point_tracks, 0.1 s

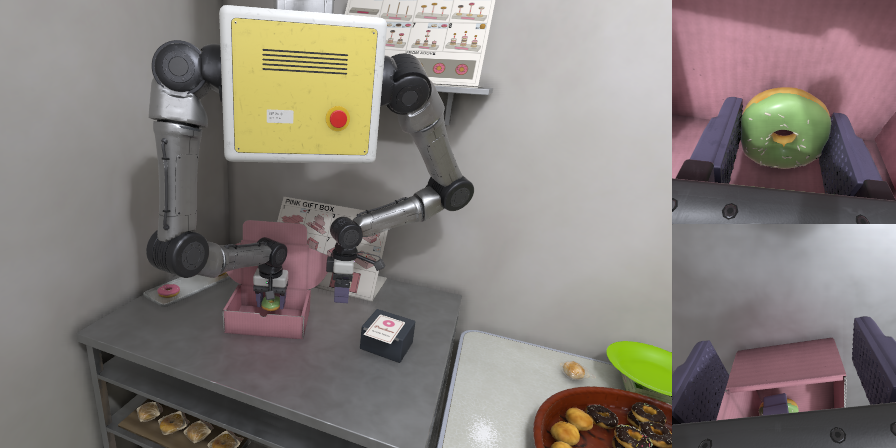R 18 186 1204, -6 94 34, -6 34 -94, 94. L -197 237 1287, -5 90 43, -100 -8 4, 58. Base. Camera 722, 5 -94 -34
0: (343.9, 249.6, 1.163)
1: (342.1, 279.0, 1.258)
2: (340.2, 298.3, 1.151)
10: (269.9, 267.0, 1.235)
11: (257.7, 299.5, 1.289)
12: (283.1, 301.7, 1.286)
base: (0.000, 0.000, 0.000)

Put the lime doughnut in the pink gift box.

0: (343.8, 249.6, 1.164)
1: (342.0, 278.9, 1.258)
2: (340.1, 298.2, 1.151)
10: (269.9, 275.7, 1.244)
11: (258.1, 307.6, 1.298)
12: (283.0, 309.8, 1.294)
